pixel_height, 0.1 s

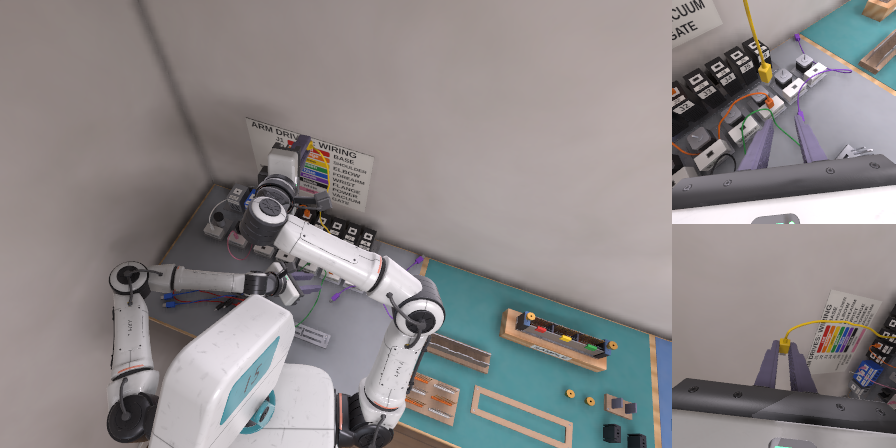R -51 594 539, 19 34 92, -7 94 -33, 17. L -41 1148 455, 58 75 32, 54 -6 -84, 38. Base. Camera 1274, 2 86 51, 100 -3 0

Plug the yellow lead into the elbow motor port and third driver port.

R303145680500500500483 L305276153506514491500 B500500500
